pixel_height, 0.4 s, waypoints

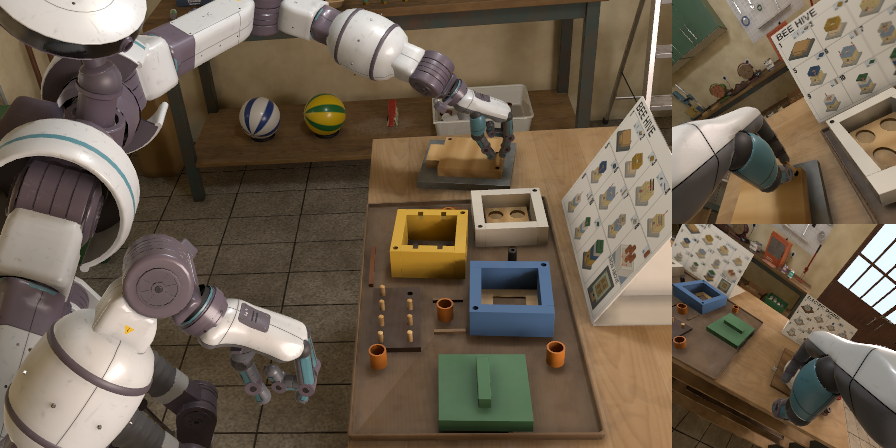R -152 775 732, -1 100 0, 100 1 -9, 17, tips 21 32 154, 23 84 155, 9 55 93. L 284 962 1629, 13 99 -1, -99 13 -3, 0, tips 22 -47 153, 25 -71 155, 9 -55 79. Base. Camera 1054, -6 57 82, 99 10 0

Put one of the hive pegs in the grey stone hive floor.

R281391279500499500501t500500500i500500500m500500500 L496152088500499502500t502491497i501509497m500500500 B500500500
